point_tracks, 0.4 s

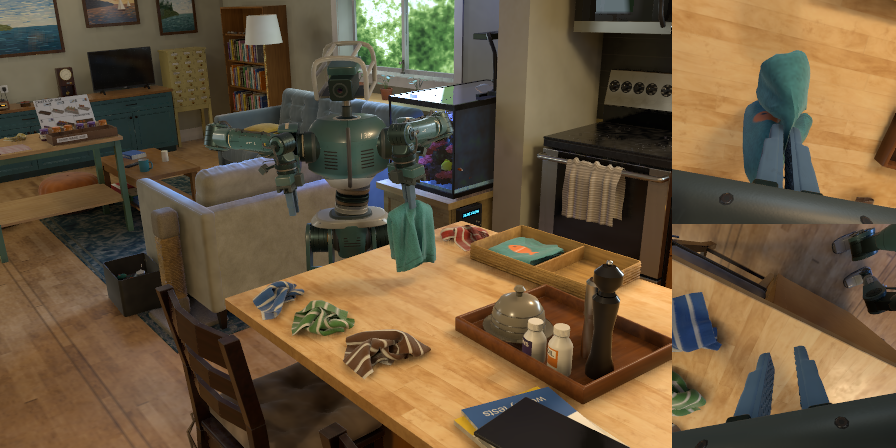R -129 -42 2051, 15 94 30, 24 -33 91, 22. L 215 -58 1925, 17 92 36, 57 21 -79, 4. Base. Camera 843, -5 -94 -33
0: (286.5, 171.6, 2.015)
1: (291.0, 211.4, 2.032)
2: (295.0, 207.2, 2.070)
10: (404.1, 163.5, 1.882)
11: (412.3, 203.7, 1.915)
12: (406.8, 202.2, 1.935)
base: (0.000, 0.000, 0.000)

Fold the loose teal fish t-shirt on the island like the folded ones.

10: (424.2, 154.9, 1.894)
11: (431.3, 195.4, 1.925)
12: (427.8, 193.9, 1.943)
